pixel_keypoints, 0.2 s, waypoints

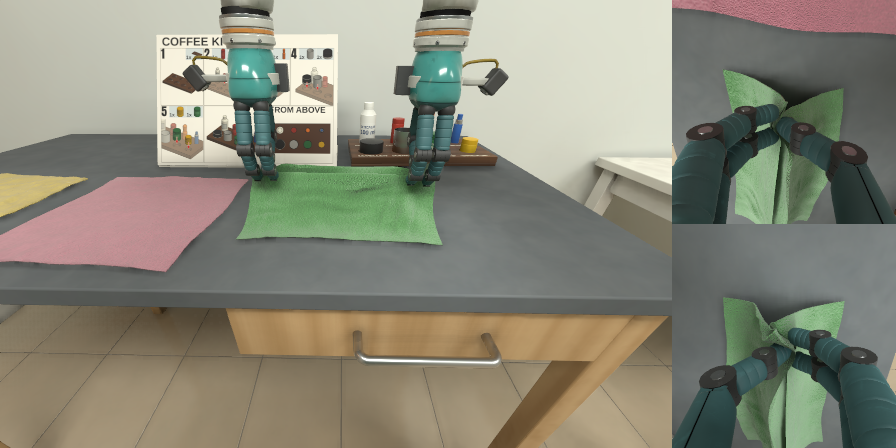R 118 -74 379, 0 86 52, -1 52 -86, 0, tips 0 -2 144, 12 11 147, -12 12 145. L -102 -82 388, 0 86 52, 1 -52 86, 0, tips 0 2 144, 12 -12 146, -12 -11 146. Base. Head 0 32. Camera 1061, 0 -85 -52

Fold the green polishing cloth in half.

R603236431583391444587397441t500520487i500479490m500485493 L411233422427386438424392435t500480488i500517492m500516493 B500500500
